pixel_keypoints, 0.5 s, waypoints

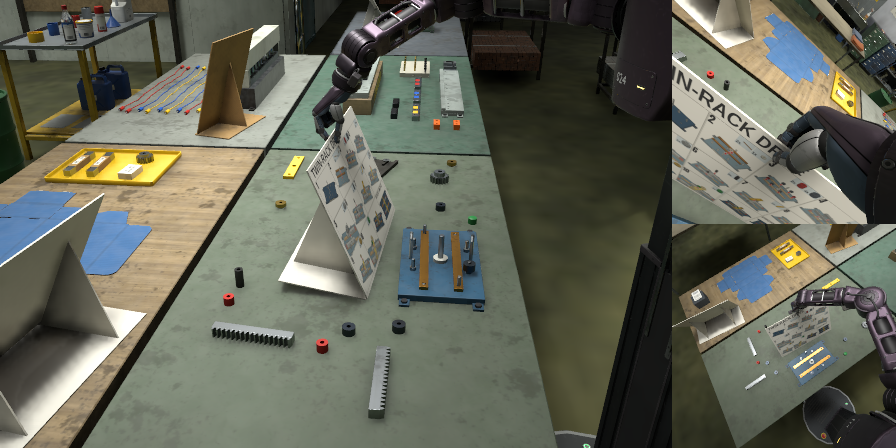R -5 -185 1370, 22 90 37, -95 11 29, 0, tips 12 34 104, 19 43 105, 4 43 104, -8 36 47, -18 35 43. Base. Camera 739, -2 -89 -46

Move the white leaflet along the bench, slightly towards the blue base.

R472300509489379509480381508t503529484i498485493m500488493r500500500l501499501 B500500500
